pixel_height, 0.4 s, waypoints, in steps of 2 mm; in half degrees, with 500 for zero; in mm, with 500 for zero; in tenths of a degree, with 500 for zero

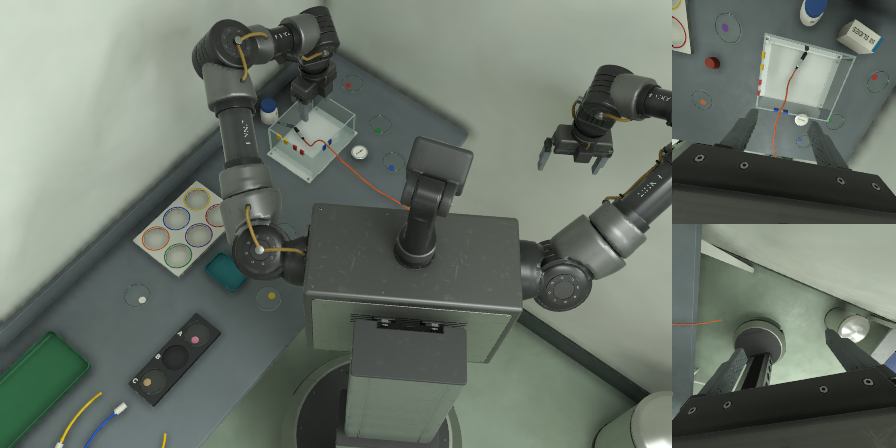R 539 1303 882, 0 100 0, 100 0 -8, 110. L -32 1353 1086, 1 100 0, 63 0 78, 70. Base. Camera 2394, 1 87 49, 100 -1 0

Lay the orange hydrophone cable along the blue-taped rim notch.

done
